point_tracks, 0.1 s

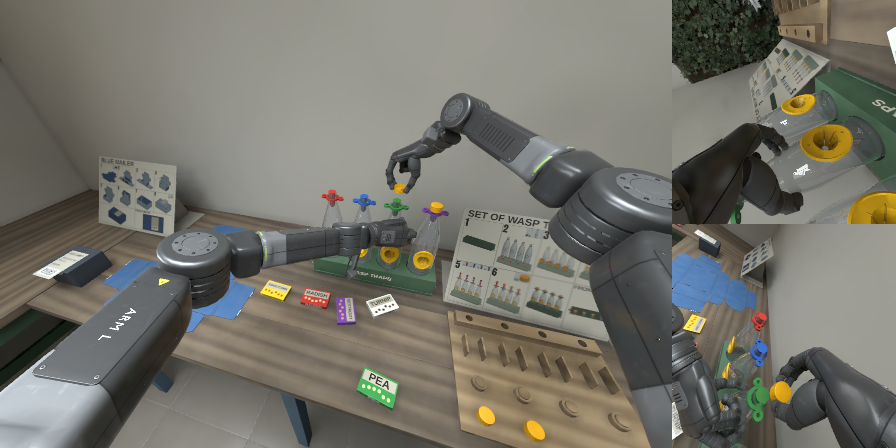R 178 -103 649, 0 80 59, -71 -42 56, 24, tips 15 28 124, 24 67 125, 7 68 125, -10 43 56, -22 42 51. L 173 20 713, 26 -23 94, -96 -16 23, 61, tips 15 -7 124, 24 -84 125, 6 -83 125, -10 -40 66, -21 -39 60. Base. Head 0 36. Camera 645, 0 -80 -59
0: (407.8, 141.4, 0.578)
1: (406.7, 188.2, 0.637)
2: (392.9, 182.9, 0.662)
3: (0.015, 0.028, 0.124)
4: (0.024, 0.067, 0.125)
5: (0.007, 0.068, 0.125)
6: (-0.010, 0.043, 0.056)
7: (-0.022, 0.042, 0.051)
10: (391.1, 242.0, 0.600)
11: (379.0, 227.5, 0.722)
12: (406.4, 232.1, 0.704)
13: (0.015, -0.007, 0.124)
14: (0.024, -0.084, 0.125)
15: (0.006, -0.083, 0.125)
16: (-0.010, -0.040, 0.066)
17: (-0.021, -0.039, 0.060)
base: (0.000, 0.000, 0.000)
head: (0.002, 0.627)

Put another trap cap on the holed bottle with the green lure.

0: (407.8, 141.5, 0.578)
1: (404.3, 187.3, 0.641)
2: (395.1, 183.8, 0.658)
3: (0.016, 0.038, 0.122)
4: (0.024, 0.063, 0.124)
5: (0.006, 0.063, 0.123)
10: (391.0, 242.2, 0.600)
11: (381.8, 228.0, 0.720)
12: (403.6, 231.7, 0.705)
13: (0.015, -0.011, 0.124)
14: (0.023, -0.082, 0.125)
15: (0.006, -0.077, 0.125)
head: (0.004, 0.629)
